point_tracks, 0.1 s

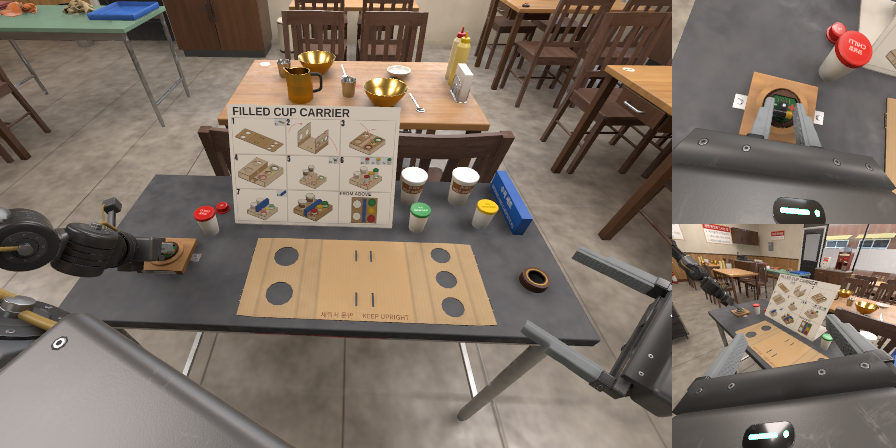R 264 81 364, -67 -48 56, 70 -67 26, 110. L -409 55 722, 2 6 100, 100 2 -3, 28. Base. Head 27 46. Camera 605, 0 -70 -72
0: (696.8, 368.6, 0.296)
1: (531.1, 334.8, 0.347)
2: (587.4, 253.7, 0.381)
10: (122.3, 247.7, 0.602)
11: (169.0, 246.8, 0.721)
12: (148.7, 246.3, 0.722)
base: (0.000, 0.000, 0.000)
head: (0.472, 0.802)

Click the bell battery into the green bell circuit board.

0: (696.6, 368.5, 0.296)
1: (531.0, 334.6, 0.347)
2: (587.3, 253.6, 0.381)
10: (123.1, 248.7, 0.604)
11: (168.8, 247.6, 0.723)
12: (150.1, 247.1, 0.725)
